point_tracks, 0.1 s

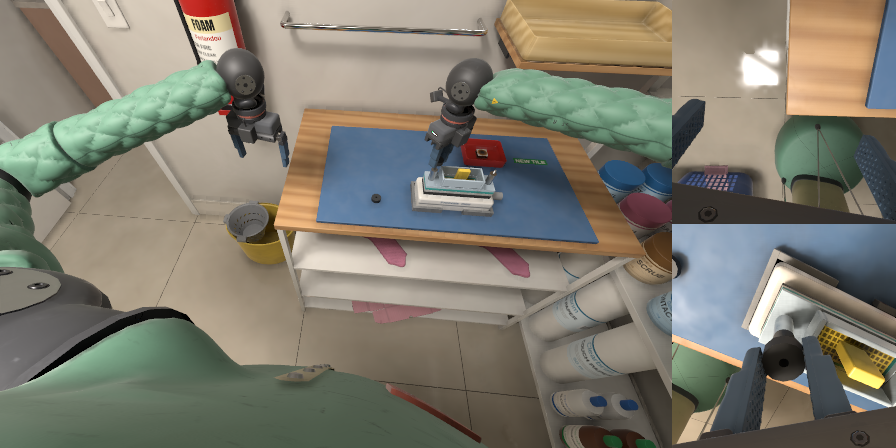R 272 -170 753, 0 57 82, 84 -45 31, 28. L -184 -172 723, 0 57 82, 96 24 -17, 110. Base. Camera 695, 0 -57 -82
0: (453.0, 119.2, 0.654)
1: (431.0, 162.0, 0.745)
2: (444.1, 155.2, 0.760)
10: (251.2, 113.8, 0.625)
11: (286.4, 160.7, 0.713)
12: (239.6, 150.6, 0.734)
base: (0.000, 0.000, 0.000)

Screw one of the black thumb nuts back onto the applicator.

0: (451.0, 123.8, 0.664)
1: (430.8, 164.7, 0.757)
2: (441.1, 159.3, 0.769)
10: (251.1, 113.8, 0.625)
11: (286.3, 160.7, 0.712)
12: (239.6, 150.6, 0.734)
